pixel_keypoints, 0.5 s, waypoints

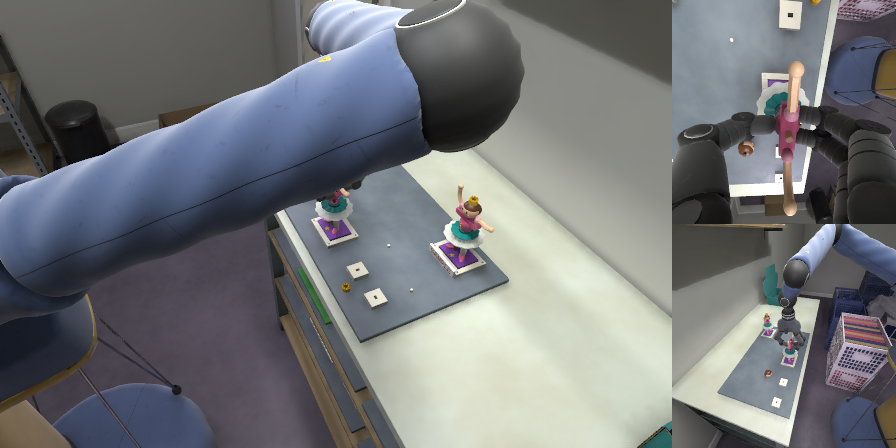R -2 -69 992, -8 73 67, -91 22 -35, 18, tips 0 -21 157, 15 20 159, -15 20 160. Camera 764, 1 -72 -69

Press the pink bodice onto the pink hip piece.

R503387509503454504493457510t500515492i500486493m500484492
